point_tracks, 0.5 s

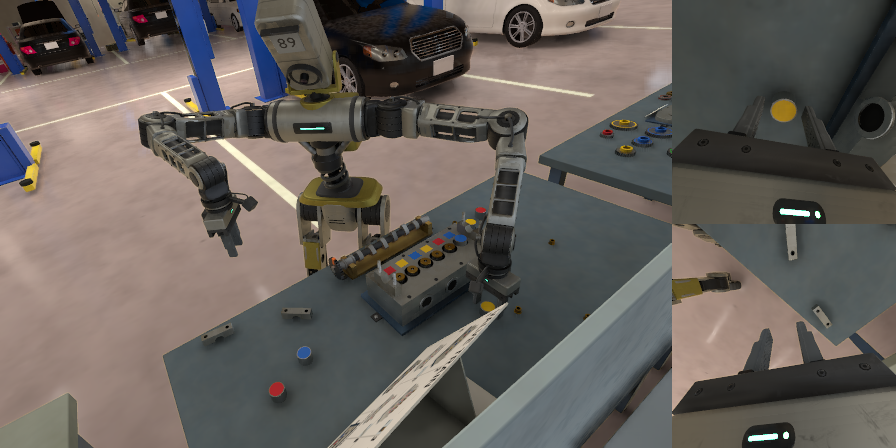R -254 57 917, 14 81 57, -5 58 -81, 35. L 375 202 898, 14 81 57, -54 -42 73, 53. Base. Camera 758, -14 -81 -57
0: (219.1, 205.8, 0.848)
1: (237.1, 238.8, 0.939)
2: (231.1, 252.6, 0.895)
10: (492.2, 269.1, 0.829)
11: (474.7, 296.5, 0.925)
12: (499.8, 314.0, 0.871)
base: (0.000, 0.000, 0.000)

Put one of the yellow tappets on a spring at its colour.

0: (219.0, 205.8, 0.848)
1: (237.1, 238.8, 0.939)
2: (231.1, 252.6, 0.895)
10: (492.5, 266.9, 0.825)
11: (479.6, 297.8, 0.910)
12: (495.0, 308.5, 0.878)
